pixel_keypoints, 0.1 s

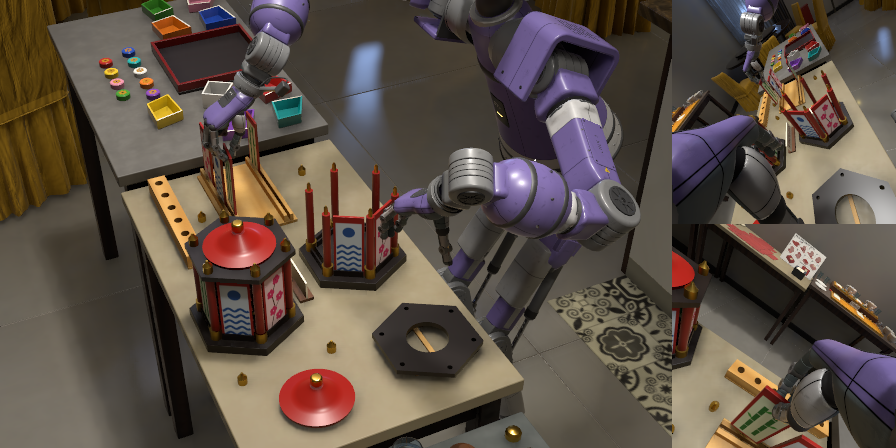R -220 -145 2015, 2 79 61, -91 26 -31, 0, tips 16 42 124, 22 57 124, 3 56 123, -10 40 66. L 143 32 1660, 2 79 61, 69 43 -58, 96, tips 15 12 123, 21 -106 124, 4 -106 125, -13 -107 122. Base. Camera 1270, -2 -79 -61

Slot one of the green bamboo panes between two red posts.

R389313495400385497388390495t501516493i499493497m501493496r500500500 L586441500 B500500500
